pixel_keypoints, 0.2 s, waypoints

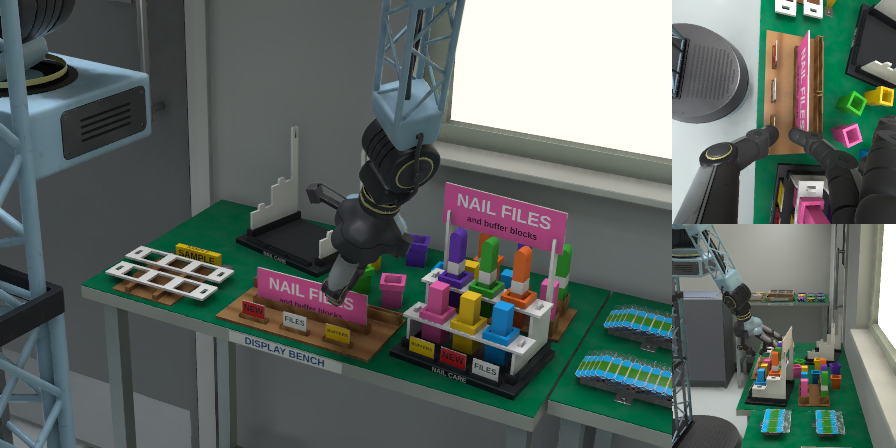R 12 92 1559, -26 68 69, 48 -53 70, 12, tips 0 -19 176, 30 122 160, 0 16 178, -30 118 163. Camera 1605, 2 -91 -41

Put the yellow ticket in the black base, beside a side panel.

R530526499501614500513593501t500500500i500504496m500501501r500503497
